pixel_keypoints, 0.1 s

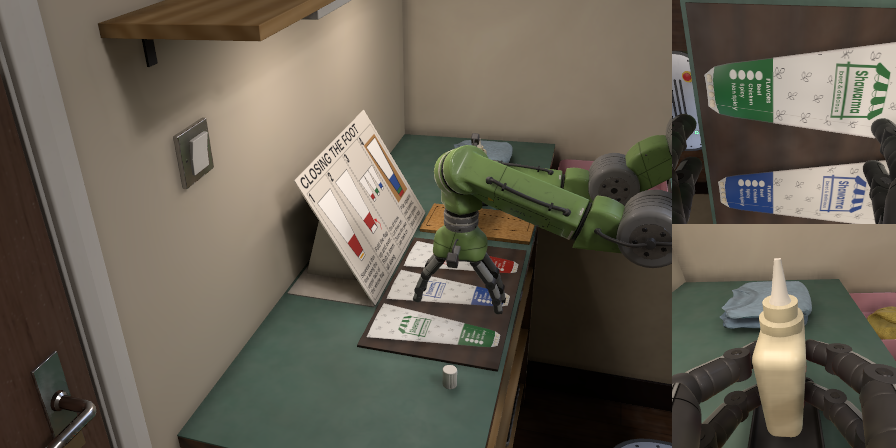R 362 -139 1746, 33 -12 94, 94 10 -32, 23, tips 19 -19 146, 18 20 147, -18 20 146, -18 -19 146. L 228 133 1274, 6 88 46, -94 -11 33, 126, tips 19 74 147, 18 -74 146, -18 -74 146, -18 74 147. Base. Camera 1572, -6 -88 -46

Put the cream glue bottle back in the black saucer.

R634429505635424503646425506t500510497i499484495m499485495r500514495 L623522500t500501499m500500500r500501499 B500500500
